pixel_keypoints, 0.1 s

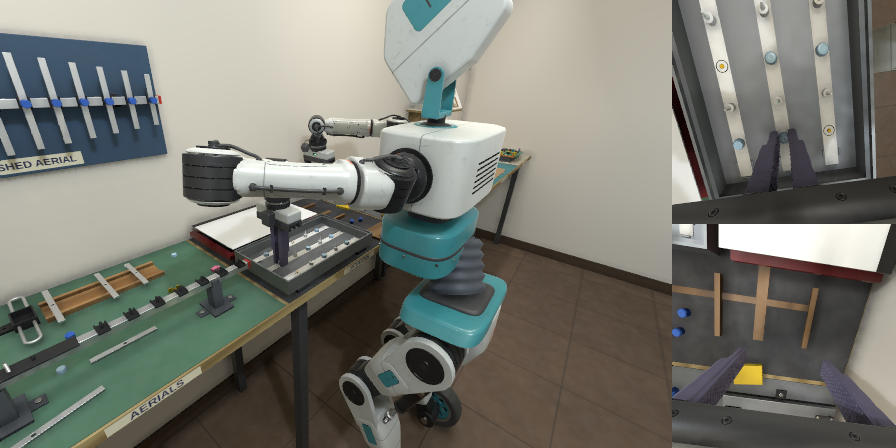R -62 -148 1297, 4 87 49, -77 -29 57, 110. L -156 102 884, -3 90 43, 77 29 -57, 14. Base. Camera 1306, 3 -91 -42

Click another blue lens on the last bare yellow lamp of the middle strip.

R482404500 L442495500449556496439548504 B500500500
